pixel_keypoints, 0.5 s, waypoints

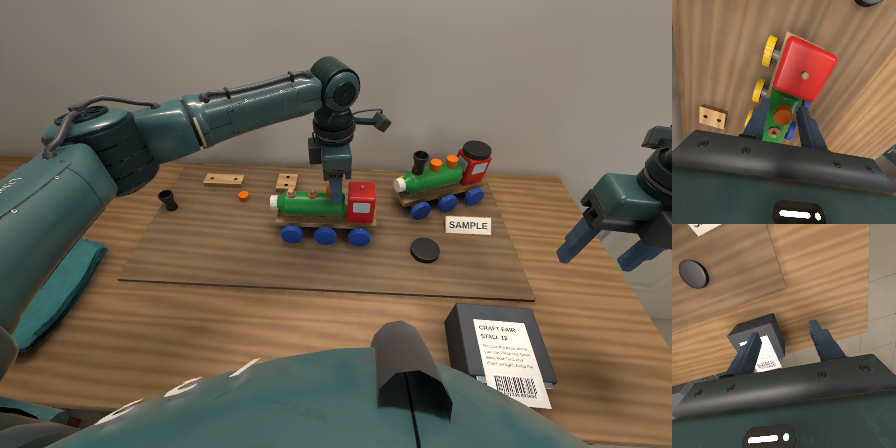R 350 44 411, 1 65 76, 99 13 -12, 67. L -1 -67 604, 1 65 76, 9 75 -65, 39. Base. Head 10 49. Camera 528, 0 -66 -75

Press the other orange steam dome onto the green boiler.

R831449501 L476337471481438475478408476 B500500500 E499500
